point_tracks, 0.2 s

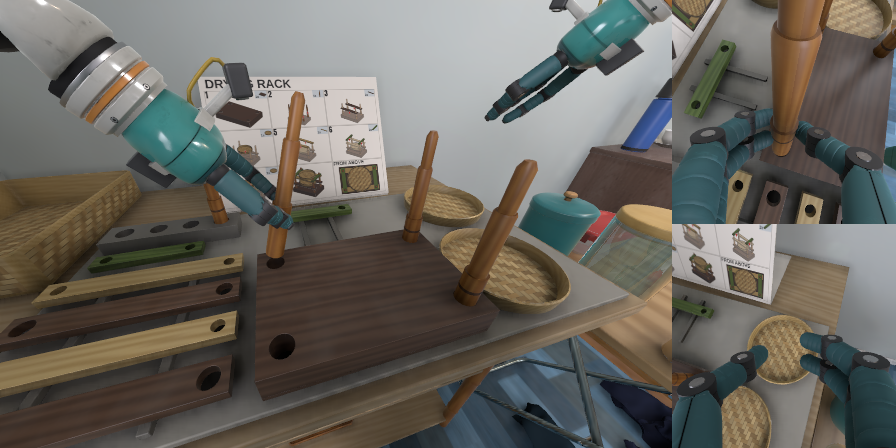R 280 -190 375, -38 35 86, 81 -32 49, 29, tips 0 -24 146, 12 23 147, -12 23 147. L -72 -14 273, 52 49 70, 50 48 -72, 17, tips 0 17 145, 12 -16 147, -12 -17 146. Base. Head -16 33. Camera 264, 0 -84 -55
0: (602.1, 31.8, 0.273)
1: (495.3, 110.7, 0.363)
2: (508.4, 108.5, 0.387)
3: (0.000, -0.024, 0.146)
4: (0.012, 0.023, 0.147)
5: (-0.012, 0.023, 0.147)
10: (176.6, 135.9, 0.189)
11: (281.2, 218.2, 0.260)
12: (271.7, 204.9, 0.286)
13: (0.000, 0.017, 0.145)
14: (0.012, -0.016, 0.147)
15: (-0.012, -0.017, 0.146)
base: (0.000, 0.000, 0.000)
head: (-0.272, 0.579)

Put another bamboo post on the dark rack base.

0: (602.0, 32.2, 0.273)
1: (495.2, 111.0, 0.363)
2: (508.5, 108.7, 0.388)
10: (180.0, 138.2, 0.193)
11: (278.8, 217.8, 0.268)
12: (273.2, 210.0, 0.284)
13: (0.000, 0.002, 0.139)
14: (0.012, -0.001, 0.142)
15: (-0.012, -0.005, 0.142)
